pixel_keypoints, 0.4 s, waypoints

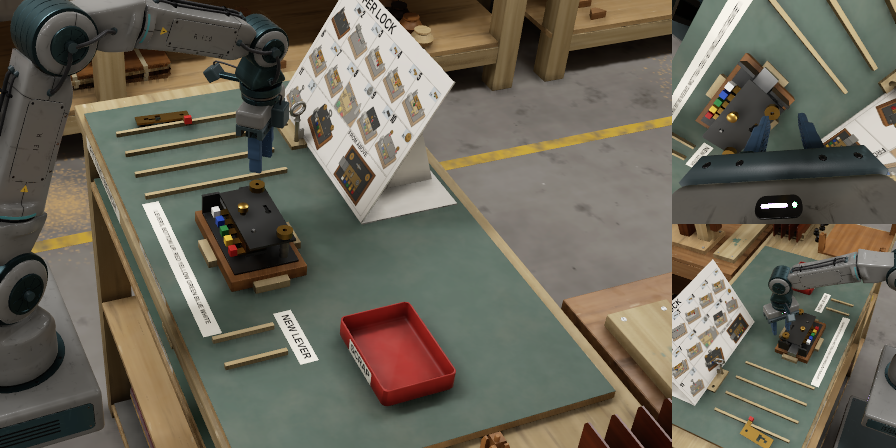R -128 -113 1910, -4 79 61, 30 -57 76, 40. Base. Camera 2104, 6 -79 -61

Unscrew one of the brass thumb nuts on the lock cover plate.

R422331498413435498429407497
